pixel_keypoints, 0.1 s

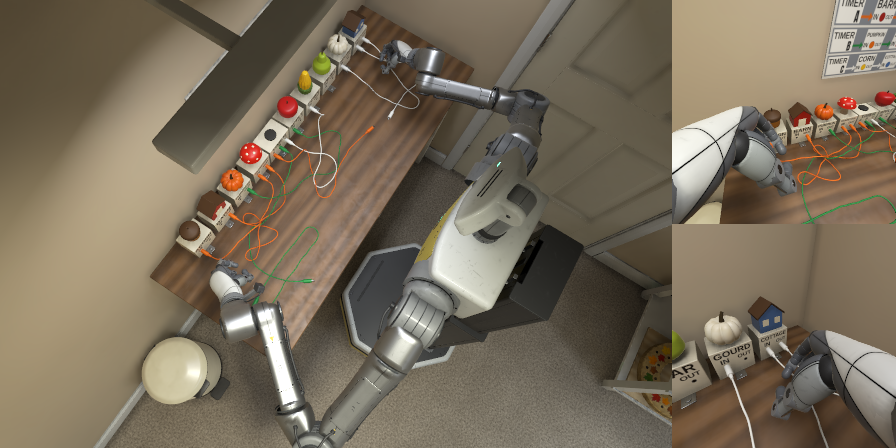R 160 -561 1681, -57 27 77, -8 -96 28, 5, tips 17 36 122, 18 66 123, 7 47 80, -11 43 71. L -262 123 1318, 25 -19 95, 84 53 -11, 5, tips 17 -36 122, 18 -66 124, 7 -47 80, -11 -44 72. Base. Camera 1513, 6 -29 -96

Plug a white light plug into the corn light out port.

R570236499548271497547266496t500500500i500500500m499500500r500500499 L384585500407567500402562500t500500500i500501500m500500500r500500500 B500500500
